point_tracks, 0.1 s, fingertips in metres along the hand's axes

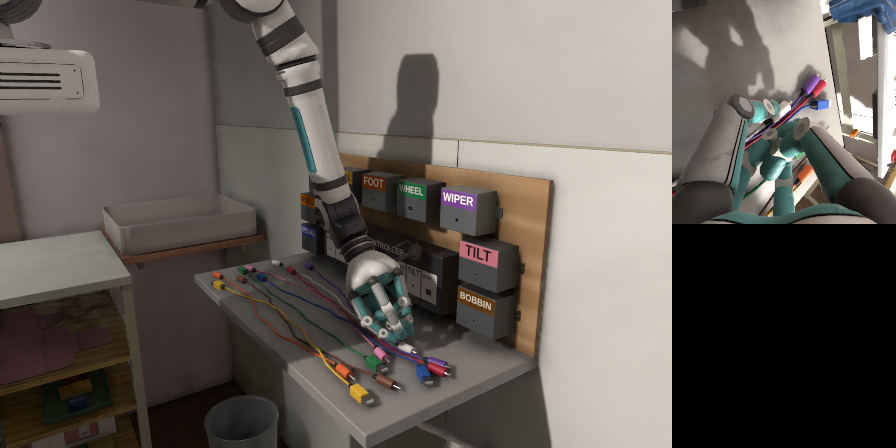R 111 186 829, 44 85 -31, -66 7 -75, 18, tips 0 -20 147, -20 6 99, 9 13 147, -9 11 147, 9 3 130. Base. Camera 415, -2 -97 -24
0: (367.6, 269.6, 0.866)
1: (405.1, 327.6, 0.844)
2: (392.9, 332.7, 0.815)
3 thumb: (0.000, -0.020, 0.147)
4 index: (-0.020, 0.006, 0.099)
5 middle: (0.009, 0.013, 0.147)
6 ring: (-0.009, 0.011, 0.147)
7 little: (0.009, 0.003, 0.130)
base: (0.000, 0.000, 0.000)

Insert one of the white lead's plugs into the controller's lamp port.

0: (370.6, 275.2, 0.867)
1: (407.8, 333.6, 0.843)
2: (395.5, 338.7, 0.815)
3 thumb: (0.000, -0.020, 0.146)
7 little: (0.008, 0.003, 0.130)
